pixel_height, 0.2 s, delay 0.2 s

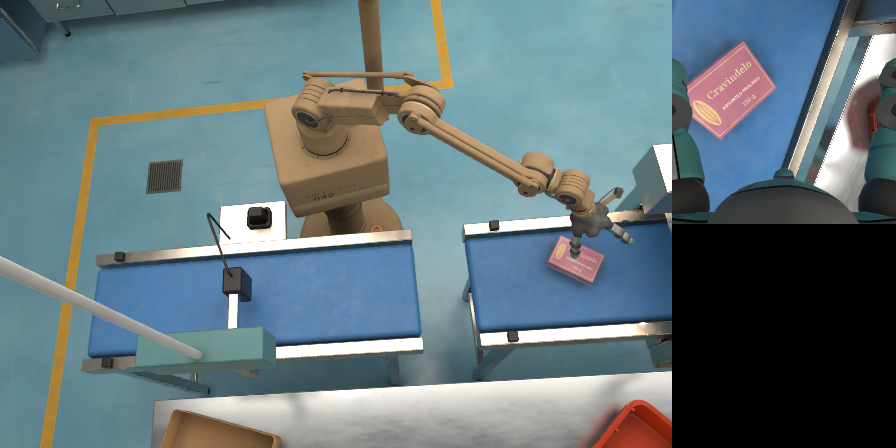R 557 1487 551, 49 82 -29, -10 -28 -95, 133, tips 0 -80 120, 70 40 120, -70 40 120. Camera 1707, -11 92 38, 99 12 0

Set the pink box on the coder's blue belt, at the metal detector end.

R593239183
